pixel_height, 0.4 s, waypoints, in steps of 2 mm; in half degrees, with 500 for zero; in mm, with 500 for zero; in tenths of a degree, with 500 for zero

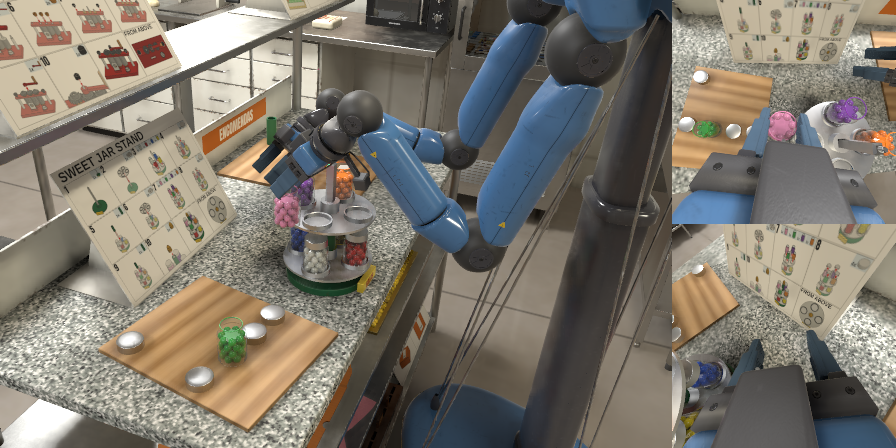R -139 619 1316, -67 64 -37, -48 0 88, 62. L -69 508 1028, -55 76 34, 54 1 84, 38. Base. Camera 1623, 2 50 87, 100 -4 0

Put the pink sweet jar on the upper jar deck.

L313171562500507499490
